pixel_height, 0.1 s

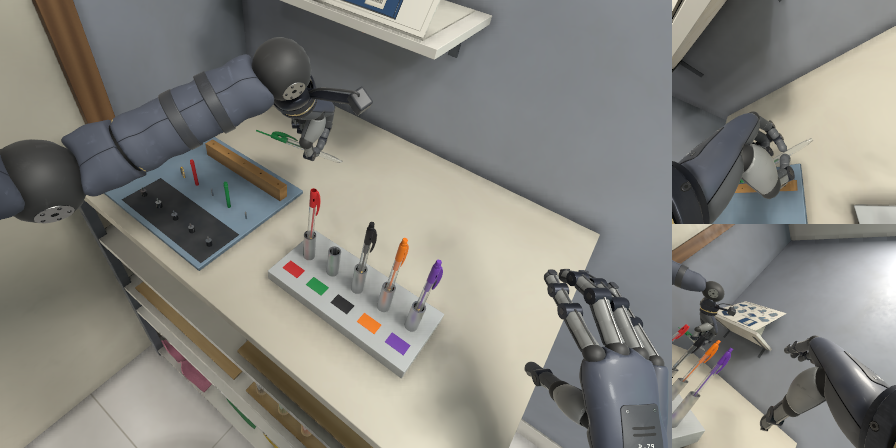R 257 372 216, -6 42 90, -3 -91 42, 96, tips 15 -12 123, 21 106 124, 4 106 125, -13 107 122, -28 104 102. L -1 431 578, 0 100 0, -33 0 -94, 0, tips 18 -35 107, 19 -54 108, 7 -45 64, -10 -42 57, -22 -41 52. Base. Camera 553, 6 72 69, 100 -8 0

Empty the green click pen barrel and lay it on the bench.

R546327181t500500500i500500500m500500500r500500500l500500500 L340157119501514500500t501496498i501503498m500500500r500500500l501500500 B500500500
